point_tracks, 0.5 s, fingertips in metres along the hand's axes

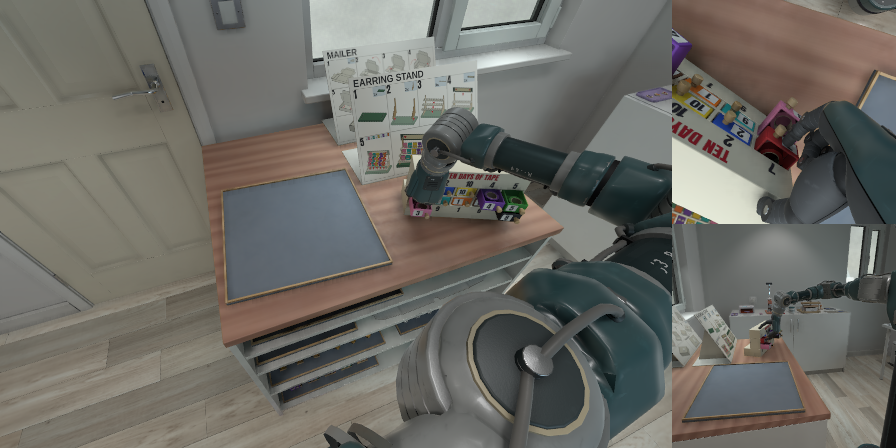R 216 -104 721, 6 -28 96, -4 96 28, 38, tips 16 11 124, 15 85 125, 7 44 74, -10 40 66, -22 39 59. Base. Head -50 48. Camera 1422, 0 -67 -74
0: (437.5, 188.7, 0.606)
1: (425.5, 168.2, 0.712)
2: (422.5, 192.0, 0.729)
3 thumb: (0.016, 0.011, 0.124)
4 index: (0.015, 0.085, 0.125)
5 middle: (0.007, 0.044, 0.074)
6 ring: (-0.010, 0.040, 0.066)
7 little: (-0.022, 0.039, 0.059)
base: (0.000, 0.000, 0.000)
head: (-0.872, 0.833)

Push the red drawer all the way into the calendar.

0: (436.5, 195.0, 0.615)
1: (425.5, 172.4, 0.717)
2: (423.1, 189.2, 0.733)
3 thumb: (0.019, 0.027, 0.123)
4 index: (0.015, 0.077, 0.125)
6 ring: (-0.010, 0.040, 0.065)
7 little: (-0.021, 0.039, 0.059)
